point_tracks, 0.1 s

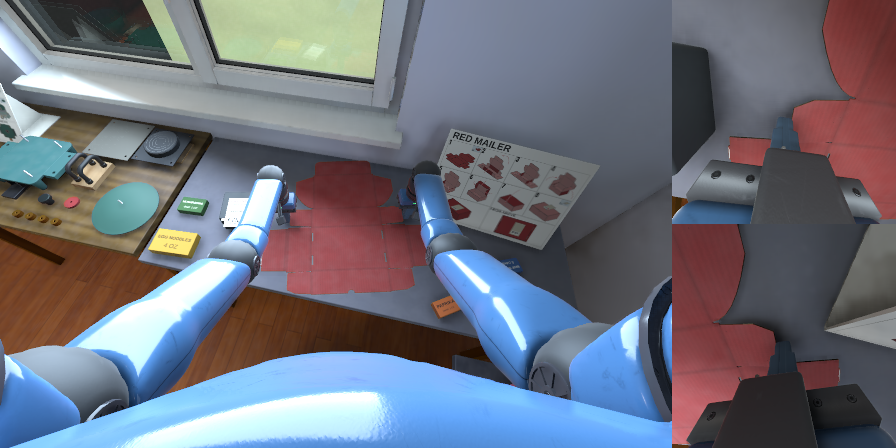R 248 -36 999, -5 49 87, 100 -3 7, 0. L -173 -21 992, 5 49 87, 100 -3 -4, 0. Base. Head -2 59. Camera 866, 0 -51 -86
0: (414.6, 193.5, 0.894)
1: (402.0, 213.1, 0.998)
2: (407.5, 212.9, 1.000)
10: (278.3, 197.9, 0.887)
11: (288.7, 217.0, 0.991)
12: (283.0, 217.1, 0.992)
base: (0.000, 0.000, 0.000)
head: (-0.040, 1.035)

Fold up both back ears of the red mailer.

0: (417.8, 192.8, 0.873)
1: (400.6, 210.3, 0.979)
2: (406.1, 210.6, 0.982)
10: (276.0, 197.2, 0.865)
11: (290.8, 213.9, 0.971)
12: (285.2, 214.5, 0.974)
